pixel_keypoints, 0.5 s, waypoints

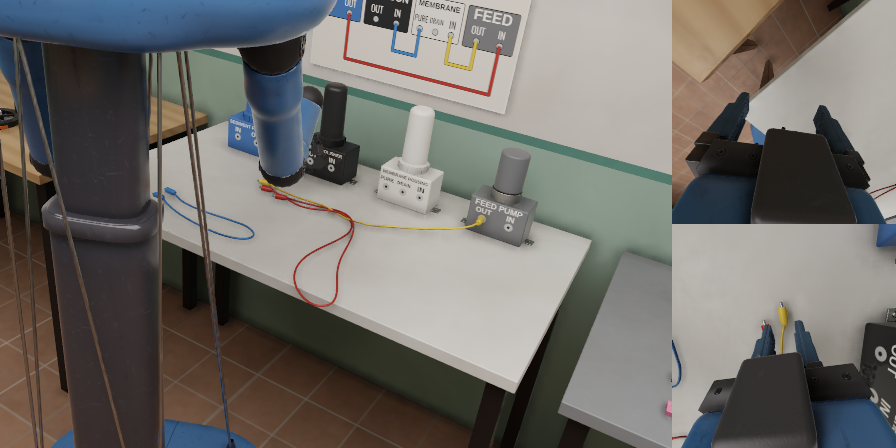R -168 -154 1791, -44 71 55, 38 -40 83, 31. L -636 -206 1729, -2 81 58, 98 -9 16, 94. Base. Camera 1593, 10 -87 -48

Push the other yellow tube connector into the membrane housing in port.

R448383514427437514436428513 L249319500 B500500500
